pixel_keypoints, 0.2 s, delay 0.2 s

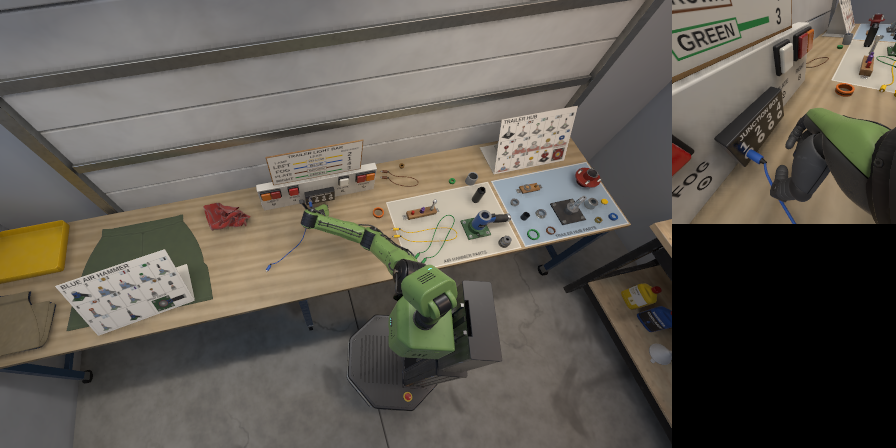R -105 -65 1757, -40 1 92, 87 -31 38, 16, tips 17 25 106, 17 69 107, 6 43 75, -10 40 66. Base. Camera 1600, 0 -46 -89

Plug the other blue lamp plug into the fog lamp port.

R487474489475477489481474489t500500500i500500500m499500500r500500499 B500500500
